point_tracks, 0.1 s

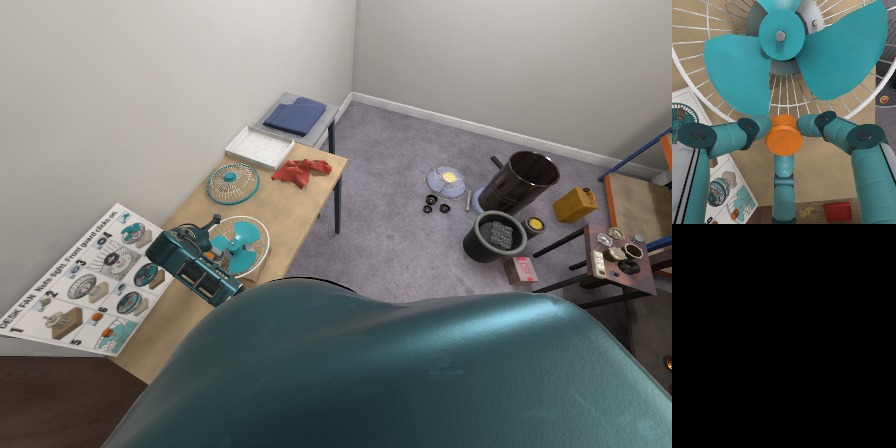R -402 103 756, -5 46 89, 38 83 -41, 26, tips 0 -21 151, 18 11 152, -19 11 152. Base. Camera 920, 0 -50 -87
0: (189.1, 240.6, 0.650)
1: (206.7, 249.3, 0.765)
2: (209.1, 262.2, 0.746)
3: (0.000, -0.021, 0.151)
4: (0.018, 0.011, 0.152)
5: (-0.019, 0.011, 0.152)
base: (0.000, 0.000, 0.000)

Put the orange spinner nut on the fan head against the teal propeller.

0: (189.3, 239.5, 0.655)
1: (207.0, 250.5, 0.767)
2: (208.6, 259.3, 0.754)
3: (0.000, -0.011, 0.147)
4: (0.004, 0.002, 0.144)
5: (-0.004, 0.002, 0.144)
base: (0.001, 0.000, 0.001)
